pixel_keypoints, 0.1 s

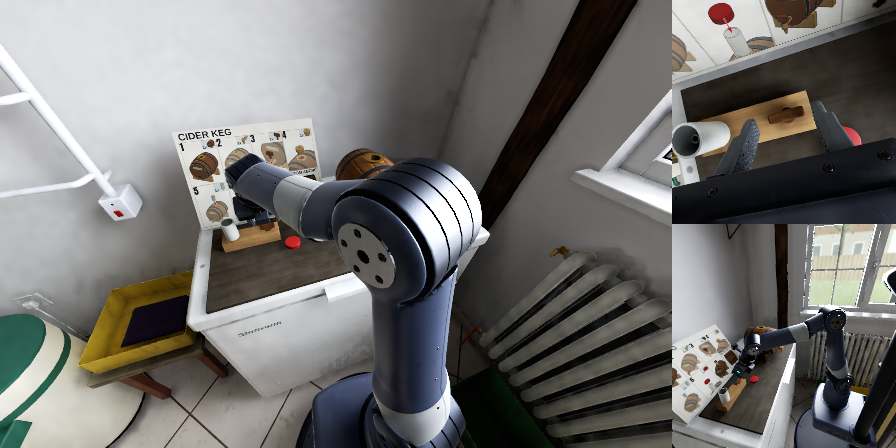R -201 -13 635, -16 35 92, 95 -21 25, 58. Base. Head -10 42. Camera 504, 0 -74 -67

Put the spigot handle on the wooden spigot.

R424470533416500528443493527 B500500500 E500500
